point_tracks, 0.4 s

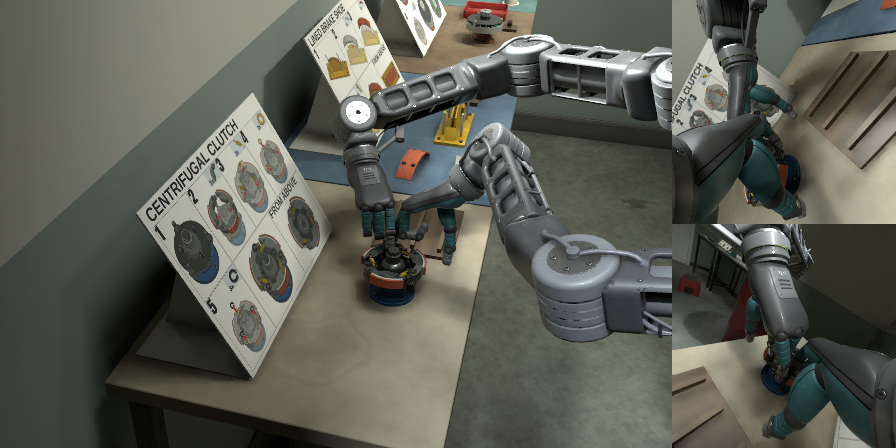R 83 31 1324, 10 92 38, 15 36 -92, 51, tips 16 2 125, 15 93 126, 6 44 74, -10 40 66. L 143 47 1292, -12 95 29, 92 22 -32, 56, tips 15 2 124, 16 -95 125, 6 -43 74, -10 -40 66. Base. Camera 802, 1 -84 -55
0: (376.8, 176.0, 1.279)
1: (378.2, 233.0, 1.357)
2: (386.8, 248.6, 1.291)
3: (0.016, 0.002, 0.125)
4: (0.015, 0.093, 0.126)
5: (0.006, 0.044, 0.074)
6: (-0.010, 0.040, 0.066)
10: (429.6, 182.7, 1.257)
11: (439.8, 255.5, 1.279)
12: (397.3, 245.3, 1.304)
13: (0.015, 0.002, 0.124)
14: (0.016, -0.095, 0.125)
15: (0.006, -0.043, 0.074)
16: (-0.010, -0.040, 0.066)
base: (0.000, 0.000, 0.000)

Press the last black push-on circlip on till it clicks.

0: (375.7, 175.3, 1.273)
1: (375.5, 230.2, 1.356)
2: (383.9, 247.6, 1.293)
4: (0.015, 0.093, 0.125)
5: (0.006, 0.044, 0.075)
10: (429.2, 183.0, 1.255)
11: (439.1, 255.9, 1.278)
12: (396.9, 245.9, 1.301)
14: (0.012, -0.093, 0.126)
15: (0.006, -0.044, 0.074)
